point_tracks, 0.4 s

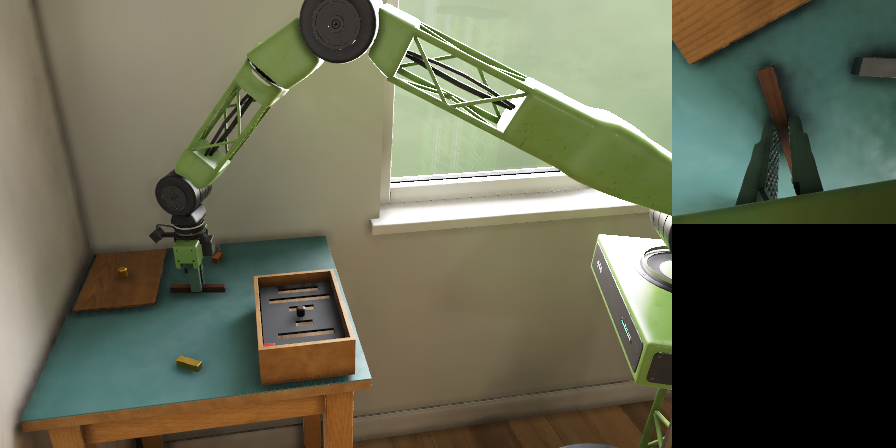R -305 145 1216, 0 89 45, -1 -45 89, 13. Base. Camera 681, 0 -89 -45
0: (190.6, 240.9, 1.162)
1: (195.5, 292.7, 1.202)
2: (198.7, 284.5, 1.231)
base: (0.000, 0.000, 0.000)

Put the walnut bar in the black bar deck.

0: (197.2, 227.8, 1.137)
1: (202.8, 279.6, 1.183)
2: (204.5, 274.6, 1.200)
